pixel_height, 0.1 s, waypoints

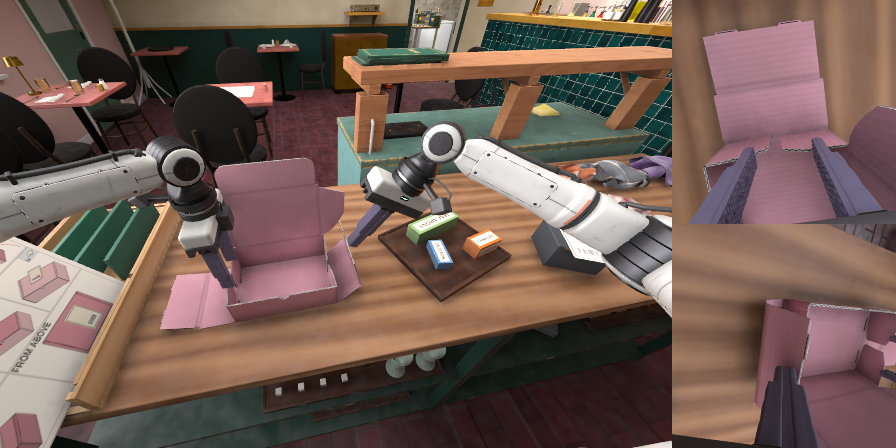R 40 394 387, -51 86 0, -84 -51 -18, 0. L -233 436 341, 0 100 2, -21 -2 98, 62. Base. Head -12 42. Camera 515, 0 67 74, 100 0 0

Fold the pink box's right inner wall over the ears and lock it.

R353239120500500499540 L229274061498500500501 B501500500 E501499
